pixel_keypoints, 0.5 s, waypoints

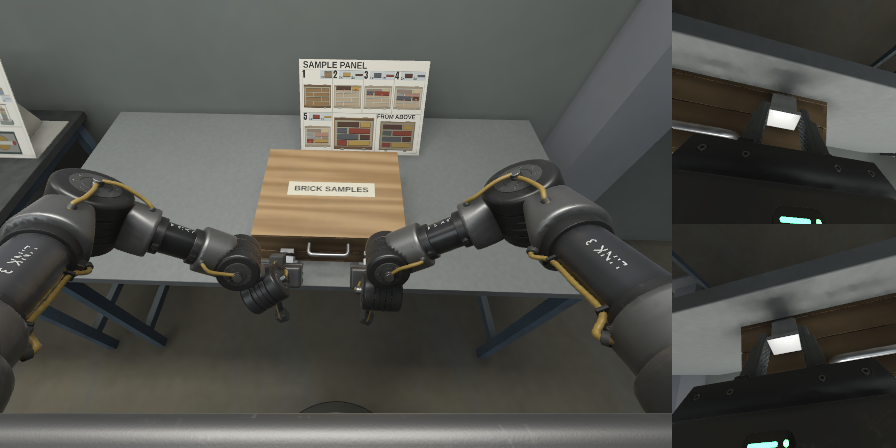R 90 112 808, 2 -9 100, -100 -3 2, 40. L -130 105 812, 2 -10 99, -100 -3 2, 40. Base. Head 0 54. Camera 782, 0 -58 -81

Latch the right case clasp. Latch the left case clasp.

R538580498544561498523560498 L439575497438556498458557498 B500500500 E500500
